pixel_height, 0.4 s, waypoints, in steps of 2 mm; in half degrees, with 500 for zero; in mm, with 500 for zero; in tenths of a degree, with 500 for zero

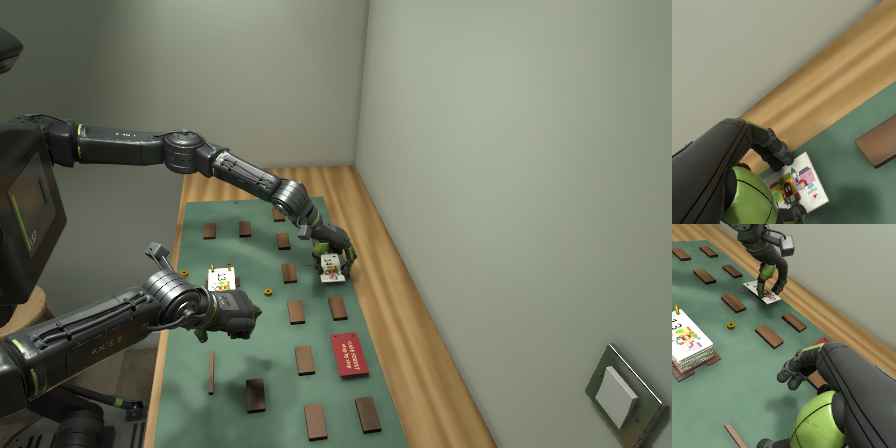R -166 638 640, -20 94 28, 81 0 59, 60, tips 15 9 124, 24 84 125, 6 84 125, -10 40 66, -21 39 59. L 33 728 943, 0 100 0, -98 0 -19, 41, tips 14 -19 124, 24 -74 125, 6 -77 125, -10 -40 61, -21 -40 56. Base. Camera 1587, 3 53 84, 100 -6 0

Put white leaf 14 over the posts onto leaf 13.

R223327475t500500500i500500500m500500500r500500500l500500500 L321253456500500500482t502485497i499505499m500508498r500499497l500499497 B500500500
